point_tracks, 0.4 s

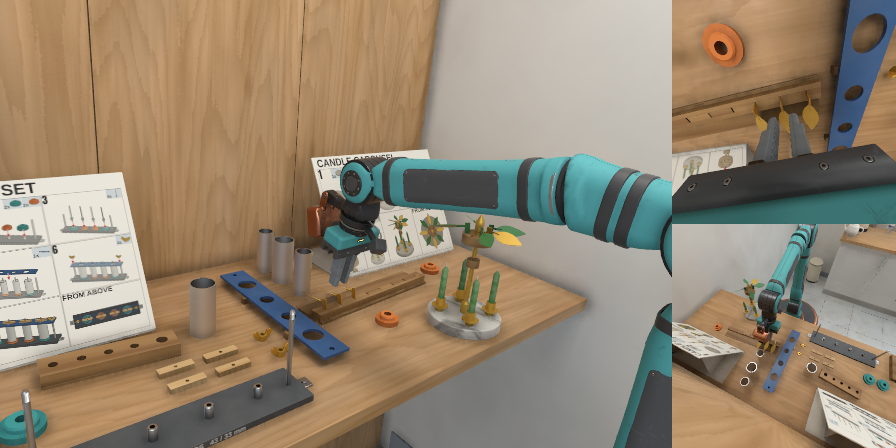R 7 111 1056, -24 85 46, -72 16 -67, 16. Camera 517, 8 -94 -32
0: (353.2, 227.2, 1.000)
1: (344.4, 275.0, 1.068)
2: (331.9, 279.0, 1.044)

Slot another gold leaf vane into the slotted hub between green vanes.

0: (352.5, 232.6, 1.004)
1: (344.0, 279.9, 1.071)
2: (331.5, 284.1, 1.047)
